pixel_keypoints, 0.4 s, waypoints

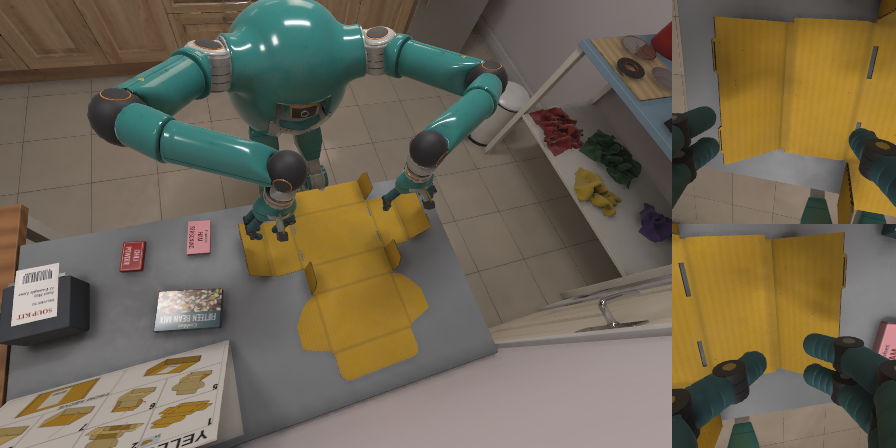R -162 14 740, -33 45 83, -89 14 -43, 24, tips 0 -20 145, 12 21 146, -12 21 146. L 184 -61 833, 1 37 93, -95 30 -10, 89, tips 0 53 146, 12 -53 147, -12 -53 147. Base. Camera 798, 15 -40 -90

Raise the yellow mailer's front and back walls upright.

R450404577461447569441454578t500497501i500501500m500501501 L534445516502486498542472522t500506500i500494500m500494500 B500500500
